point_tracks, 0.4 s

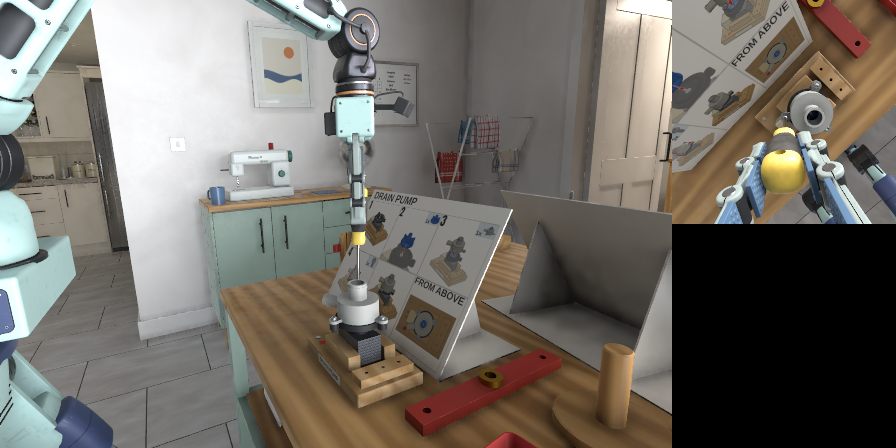R 39 -25 648, 4 98 20, -8 20 -98, 31. Base. Camera 374, -4 -98 -20
0: (355.1, 137.9, 0.625)
1: (357.4, 206.1, 0.673)
2: (356.7, 210.8, 0.623)
base: (0.000, 0.000, 0.000)

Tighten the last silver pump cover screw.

0: (355.0, 141.7, 0.625)
1: (358.9, 210.0, 0.669)
2: (355.4, 214.3, 0.629)
